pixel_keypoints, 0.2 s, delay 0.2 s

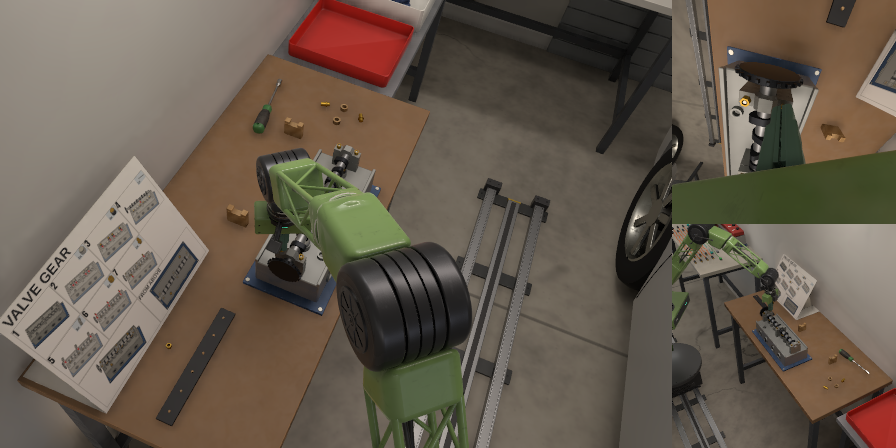R -117 52 1255, -11 58 81, -99 2 -14, 0. Base. Camera 1205, 11 -58 -81

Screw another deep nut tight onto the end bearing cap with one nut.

R447488504450539503439535505 B500500500
